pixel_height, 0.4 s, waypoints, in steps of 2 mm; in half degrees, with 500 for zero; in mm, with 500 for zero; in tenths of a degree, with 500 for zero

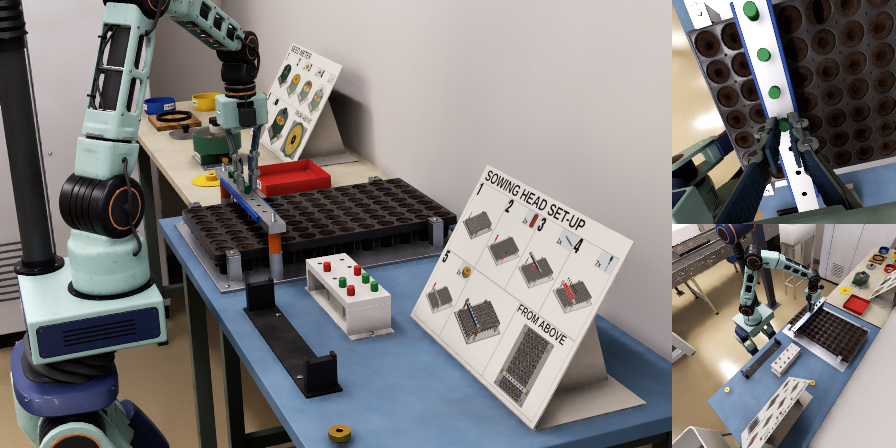R -208 625 2032, 0 100 0, 93 0 35, 13. Base. Camera 1656, -1 34 94, 100 4 0

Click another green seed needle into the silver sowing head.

R246186509500500500487 B500500500
